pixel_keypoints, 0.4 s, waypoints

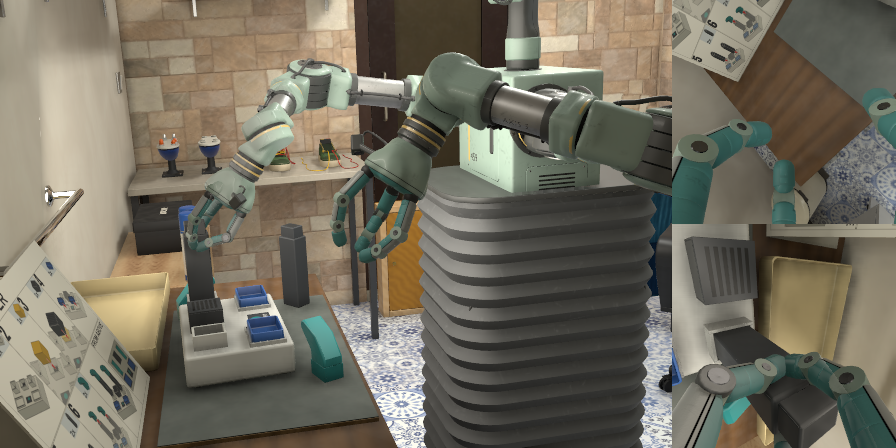R -250 35 1320, -54 84 8, -82 -55 17, 21, tips 0 -5 145, 5 4 146, -38 22 146. L 25 26 963, -53 85 6, 18 4 98, 62, tips 0 72 147, 17 -10 147, -21 -12 147. Base. Camera 1334, -5 -97 -25

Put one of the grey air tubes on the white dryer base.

R397446500376543499349514502t500490501i507504500m487507500 L566412500522528502513527498t500500500i500500500m500500500 B500500500
